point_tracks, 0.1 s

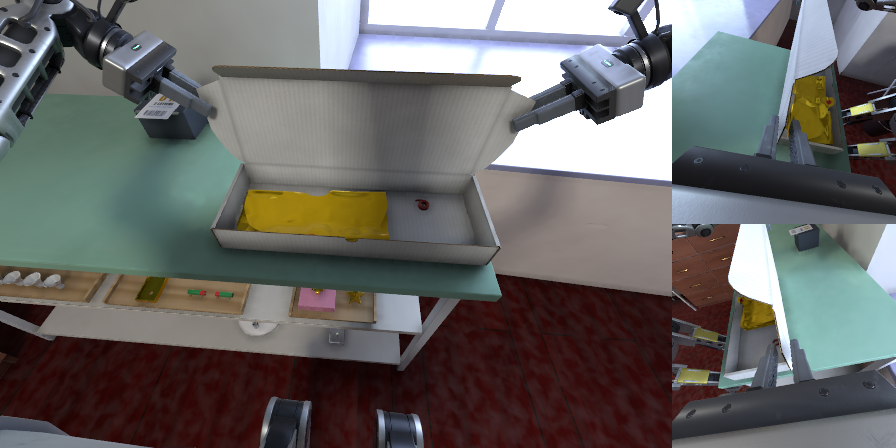R 288 -167 438, -82 31 49, 8 -77 63, 19. L -215 -199 462, 81 41 41, -8 77 -63, 16. Base. Camera 404, 0 -64 -77
0: (619.0, 72.6, 0.380)
1: (522.8, 123.1, 0.426)
2: (514.6, 110.0, 0.450)
10: (123.6, 55.0, 0.413)
11: (201.0, 108.4, 0.451)
12: (209.0, 97.5, 0.473)
base: (0.000, 0.000, 0.000)

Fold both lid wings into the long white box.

0: (617.6, 75.6, 0.374)
1: (516.7, 121.7, 0.428)
2: (512.4, 112.4, 0.446)
10: (124.8, 57.8, 0.407)
11: (206.4, 108.0, 0.452)
12: (211.2, 99.5, 0.469)
